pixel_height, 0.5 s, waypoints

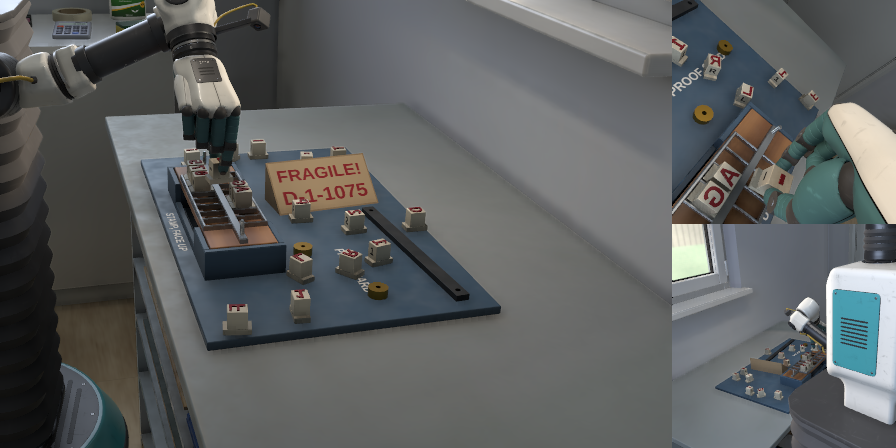R -135 418 1124, 0 100 0, 42 0 -91, 6, tips 15 32 124, 15 61 125, 7 45 63, -10 43 56, -22 42 51. Base. Camera 548, 2 41 91, 100 -5 0

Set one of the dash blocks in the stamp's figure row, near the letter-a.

R213189095500513500494t501514496i502487496m500500500r500499500l500500500 B500500500
